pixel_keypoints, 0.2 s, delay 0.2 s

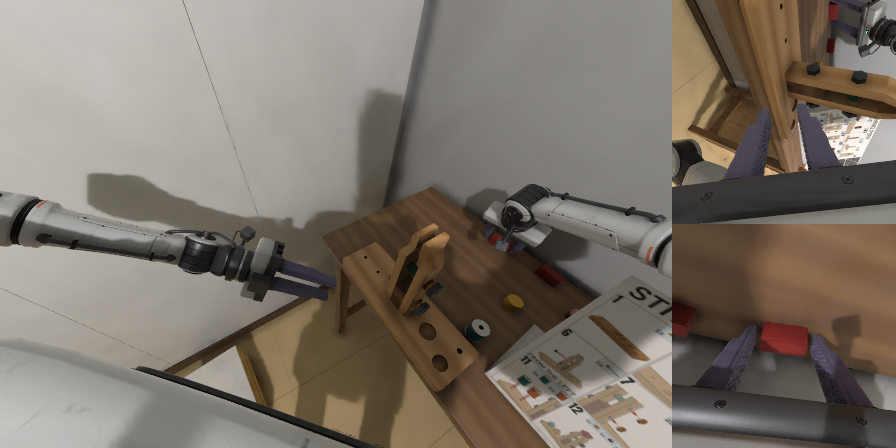R 496 52 687, 39 37 84, -63 -56 54, 68. L -21 140 499, 90 33 29, 44 -77 -46, 33. Base. Head 15 47. Camera 562, 0 -68 -73

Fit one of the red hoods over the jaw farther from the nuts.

R673503499674534510653515490 L436572500 B500500500 E500500
